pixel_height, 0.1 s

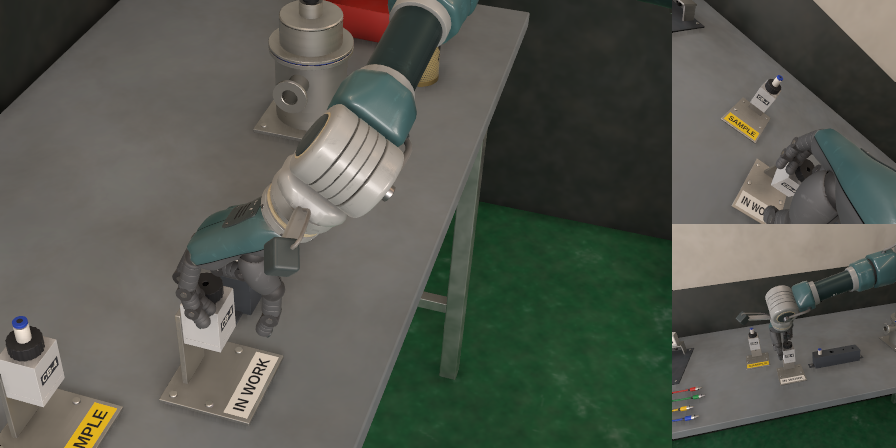R -90 699 720, 0 100 0, -95 0 32, 44, tips 15 17 124, 24 74 125, 6 77 125, -10 40 66, -21 39 59. Base. Camera 836, 1 63 78, 100 -1 0

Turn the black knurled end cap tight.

R209306136500500500501t500500500i500502500m500500500r500500500l500500500 B500500500
